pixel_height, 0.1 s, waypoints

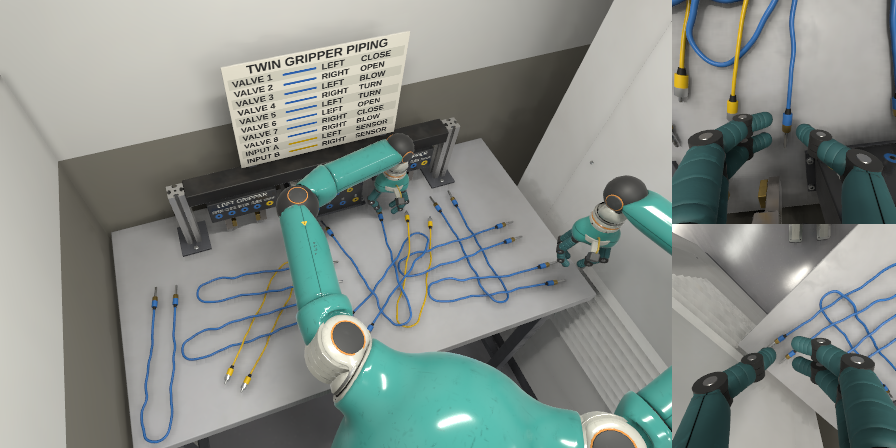R 564 920 557, 2 100 -1, -93 3 36, 15, tips 0 -17 146, 12 15 146, -12 15 146. L 164 1060 808, -3 100 0, -99 -3 -17, 23, tips 0 21 145, 12 -19 146, -12 -19 146. Base. Camera 1128, 2 82 58, 100 -2 0

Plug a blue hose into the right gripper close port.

R574259208501500501499t500500500i500500500m500500500 L380210040500502500502t500501500i500499500m500499500 B500500500
